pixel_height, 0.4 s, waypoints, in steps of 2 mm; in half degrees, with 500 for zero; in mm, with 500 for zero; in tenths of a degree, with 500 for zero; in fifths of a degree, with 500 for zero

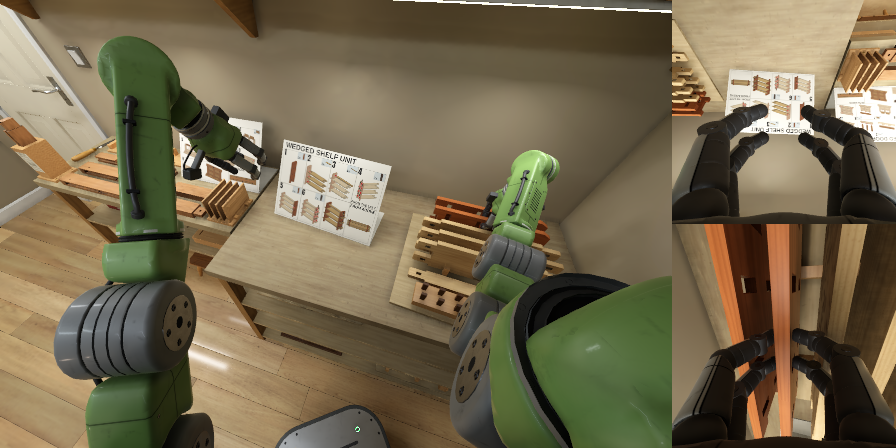R 512 623 568, 8 98 19, -36 20 -91, 12, tips 18 -13 146, 18 16 146, -18 16 146, -18 -13 146. L -201 332 474, 19 87 46, -93 0 37, 36, tips 18 26 147, 18 -26 147, -18 -26 147, -18 26 147. Base. Head -18 48. Camera 1545, 0 74 67, 100 0 0

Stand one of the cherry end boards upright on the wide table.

R490219466500500500488t500529483i500460475m500461477r500537475 L245164606500500500501t500500500i500500500m500500500r500500500 B500500500
